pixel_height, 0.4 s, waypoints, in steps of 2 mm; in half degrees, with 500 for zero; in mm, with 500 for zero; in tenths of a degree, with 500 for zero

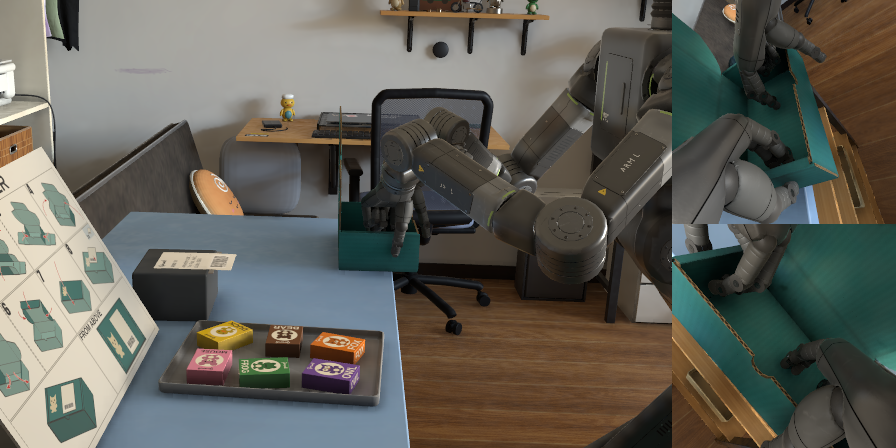R 139 459 1543, 9 100 3, -95 9 -29, 89, tips 15 -5 125, 24 98 126, 6 99 125, -10 40 66, -21 40 59. L 113 438 1391, 1 100 -6, 25 -6 -97, 7, tips 15 -37 123, 23 -58 124, 6 -61 123, -10 -44 55, -22 -41 51. Base. Camera 1341, 1 27 96, 100 -3 0

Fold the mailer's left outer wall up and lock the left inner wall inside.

R401241434501500493503t500500500i500499500m501507502r500500500l500500500 L392258442499500499493t501491497i499502499m500501500r500500501l500500500 B500500500
